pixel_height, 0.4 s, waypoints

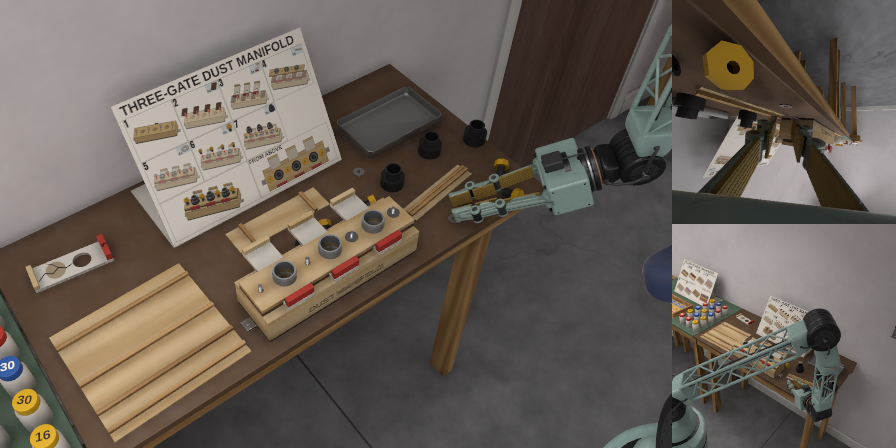R 274 1070 947, -92 40 -3, 3 -1 -100, 30. Camera 1117, 1 77 64, 100 -1 0

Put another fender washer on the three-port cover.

R461211024501501498500
